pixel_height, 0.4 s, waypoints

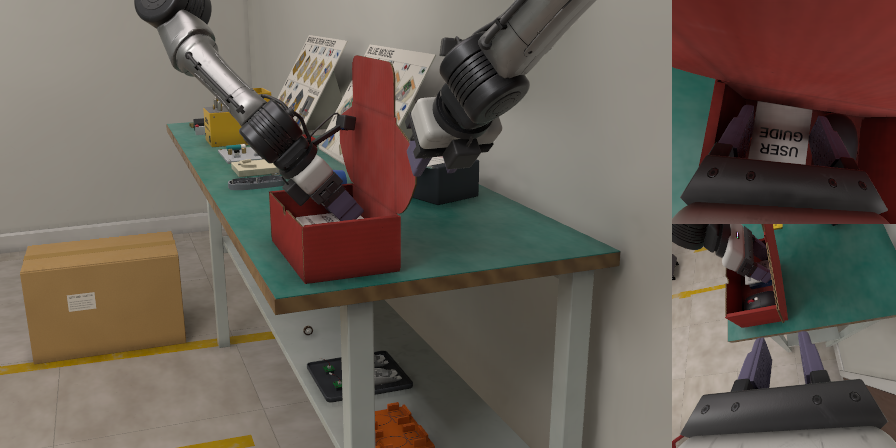R 117 201 965, -22 64 74, 96 0 29, 36. L 2 331 1210, 62 76 19, 29 0 -96, 69. Base. Camera 395, -1 28 96, 100 3 0

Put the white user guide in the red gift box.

R432156193500500500500 L342220041500500500491 B500500500
